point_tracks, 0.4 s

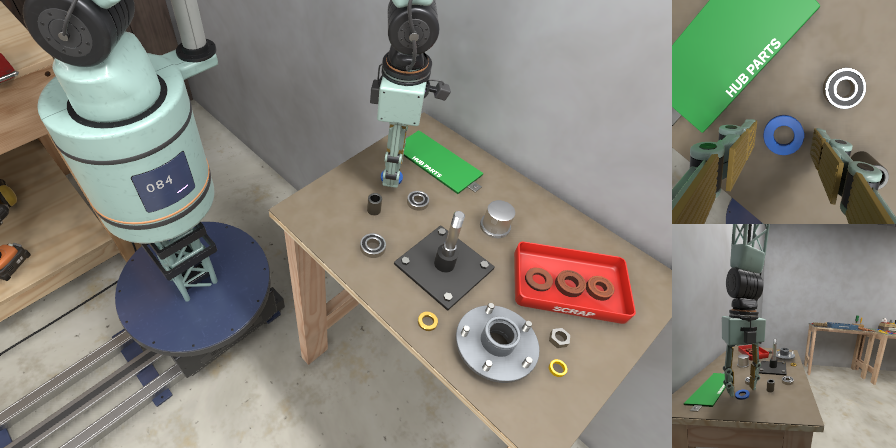R 128 -130 1083, 0 63 78, -21 76 -61, 66. Base. Camera 805, 0 -63 -78
0: (398.3, 122.0, 0.990)
1: (395.4, 151.7, 1.110)
2: (390.0, 178.2, 1.057)
base: (0.000, 0.000, 0.000)

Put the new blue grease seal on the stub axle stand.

0: (397.0, 127.4, 1.001)
1: (394.4, 156.2, 1.121)
2: (389.0, 182.7, 1.068)
